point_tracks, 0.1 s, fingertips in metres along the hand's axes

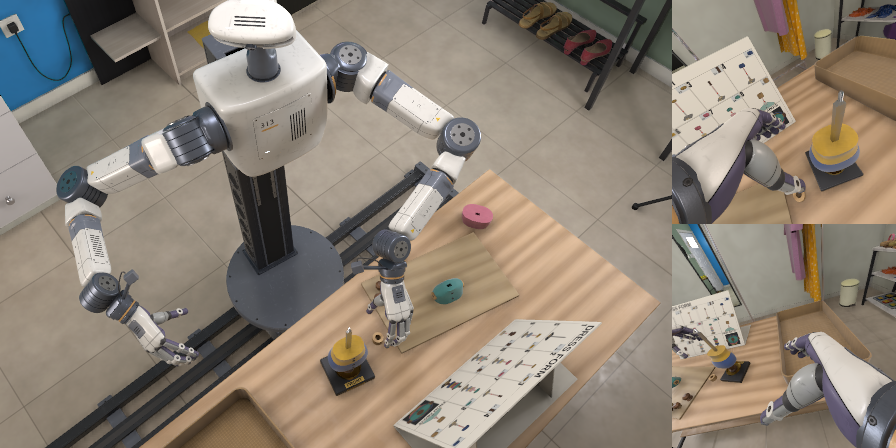R -352 260 1482, 73 15 67, 31 80 -52, 96, tips 15 -12 123, 21 106 124, 4 106 125, -13 107 122, -28 104 102. L 111 259 1574, -29 64 71, -45 -75 49, 85, tips 15 3 125, 21 -98 126, 4 -97 126, -13 -98 122, -27 -95 107. Base. Camera 1673, 0 -54 -84
0: (139.5, 330.5, 1.402)
1: (182.5, 310.9, 1.512)
2: (191.6, 354.3, 1.452)
3 thumb: (0.015, -0.012, 0.123)
4 index: (0.021, 0.106, 0.124)
5 middle: (0.004, 0.106, 0.125)
6 ring: (-0.013, 0.107, 0.122)
7 little: (-0.028, 0.104, 0.102)
10: (396.1, 298.9, 1.489)
11: (369.0, 308.3, 1.600)
12: (389.2, 342.8, 1.548)
13 thumb: (0.015, 0.003, 0.125)
14 index: (0.021, -0.098, 0.126)
15 middle: (0.004, -0.097, 0.126)
16 ring: (-0.013, -0.098, 0.122)
17 little: (-0.027, -0.095, 0.107)
base: (0.000, 0.000, 0.000)

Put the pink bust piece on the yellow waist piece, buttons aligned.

0: (139.6, 330.5, 1.402)
1: (182.6, 310.9, 1.512)
2: (191.7, 354.3, 1.452)
10: (395.9, 298.8, 1.489)
11: (368.6, 308.2, 1.600)
12: (389.1, 343.0, 1.548)
13 thumb: (0.015, 0.004, 0.125)
17 little: (-0.028, -0.098, 0.105)
